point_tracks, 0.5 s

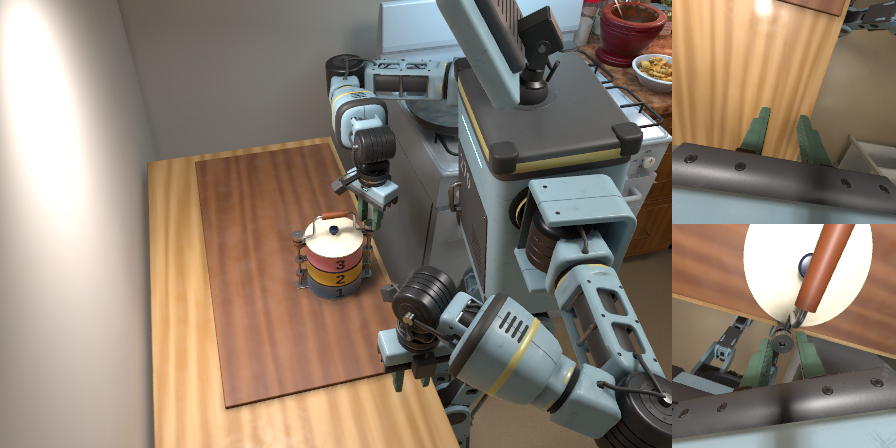R 77 -9 1318, -1 73 68, -69 -50 52, 31. L 122 254 946, 0 72 69, 98 -15 16, 35. Base. Camera 1097, 0 -72 -69
0: (371.6, 177.8, 1.236)
1: (377.1, 224.9, 1.304)
2: (360.8, 213.7, 1.331)
10: (417.3, 335.8, 0.863)
11: (426.3, 376.2, 0.950)
12: (394.1, 382.7, 0.942)
base: (0.000, 0.000, 0.000)

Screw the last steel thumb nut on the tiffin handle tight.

0: (371.1, 178.1, 1.236)
1: (379.3, 217.1, 1.324)
2: (358.2, 222.0, 1.312)
10: (417.0, 335.8, 0.863)
11: (426.2, 376.2, 0.950)
12: (394.0, 382.7, 0.942)
